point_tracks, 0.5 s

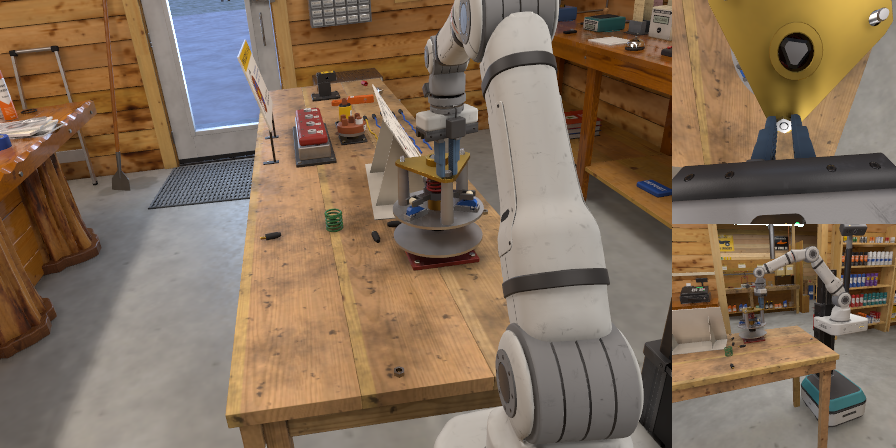R 223 -110 1077, 9 89 45, 95 -22 24, 16. Base. Camera 638, -9 -89 -45
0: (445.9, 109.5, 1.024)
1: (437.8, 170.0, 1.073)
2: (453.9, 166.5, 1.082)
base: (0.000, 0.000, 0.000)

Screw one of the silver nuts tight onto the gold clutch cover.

0: (445.8, 109.6, 1.024)
1: (434.3, 170.8, 1.071)
2: (457.1, 165.9, 1.083)
